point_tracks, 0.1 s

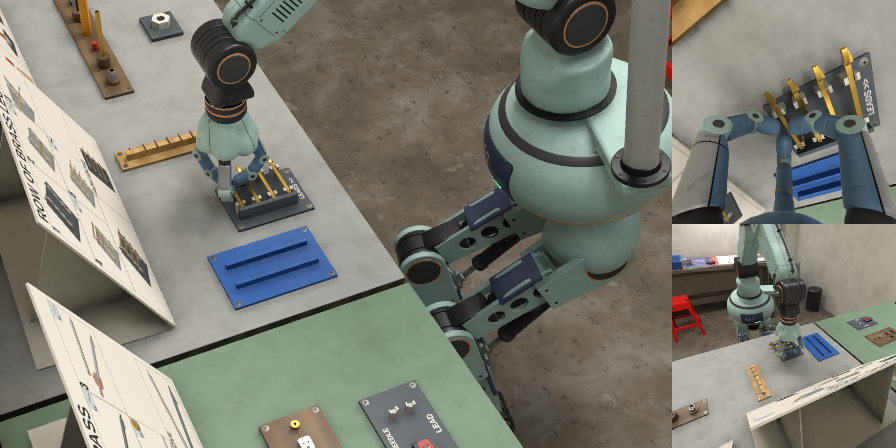R -162 -57 1712, -3 70 71, 84 40 -36, 11, tips 0 -14 133, 12 7 132, -12 7 133. Camera 2005, 4 -70 -71
0: (226.0, 126.0, 1.627)
1: (220.7, 182.0, 1.718)
2: (237.2, 190.0, 1.707)
3: (0.000, -0.014, 0.133)
4: (0.012, 0.007, 0.132)
5: (-0.012, 0.007, 0.133)

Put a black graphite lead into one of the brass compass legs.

0: (220.8, 116.7, 1.632)
1: (218.1, 173.5, 1.723)
2: (231.6, 183.2, 1.708)
4: (0.011, 0.007, 0.132)
